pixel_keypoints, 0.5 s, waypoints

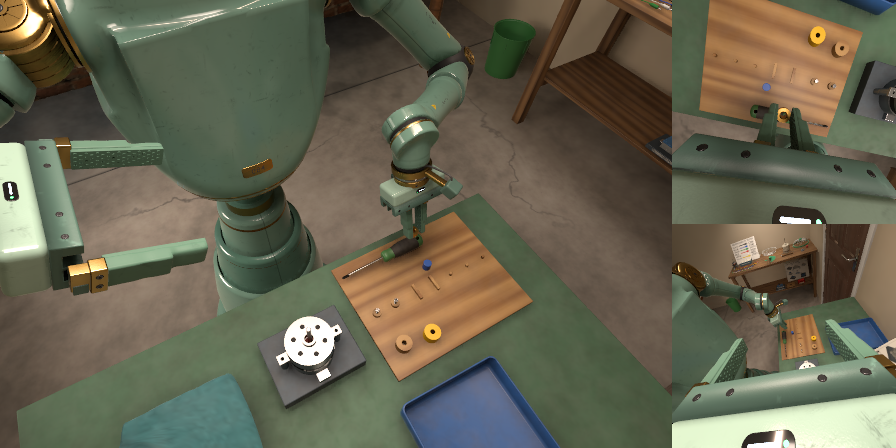R -147 -21 363, 79 -14 60, 49 73 -47, 110. L 152 9 809, 15 75 64, -87 41 -28, 18. Base. Camera 820, 0 -57 -82

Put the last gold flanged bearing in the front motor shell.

R157491500311390500357547500 L504502358501585372512583361 B500500500
